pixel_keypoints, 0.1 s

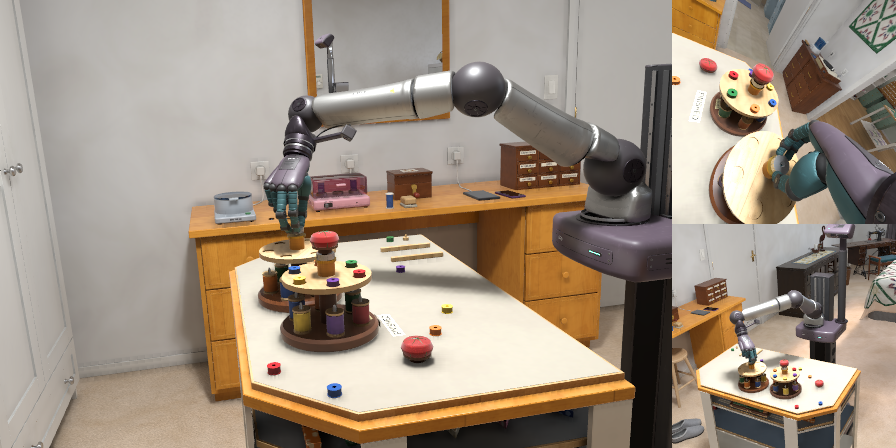R -77 1 1188, 6 97 23, -37 23 -90, 22, tips 14 29 124, 23 65 125, 6 67 124, -10 43 56, -22 42 51. Base. Camera 432, -5 -97 -23

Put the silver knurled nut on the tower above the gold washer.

R456410498466498490455502508t501509498i500497499m500496499r500500500l500500500 B500500500
